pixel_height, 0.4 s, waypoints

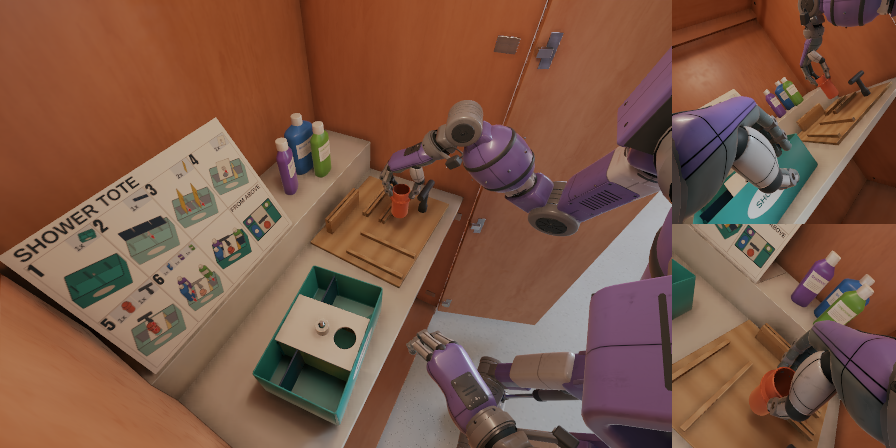R 126 533 582, 0 100 0, -94 0 35, 36, tips 15 21 124, 21 71 125, 4 73 125, -12 67 122. L 129 570 198, -24 81 53, 33 59 -74, 26, tips 15 -27 124, 21 -68 125, 4 -67 125, -13 -67 122. Base. Camera 697, -5 74 67, 100 7 0

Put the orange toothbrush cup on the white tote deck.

R391207186498466500485t501516497i500490498m500495499r500500500 L430354127500500500501t500500500m500500500 B500500500
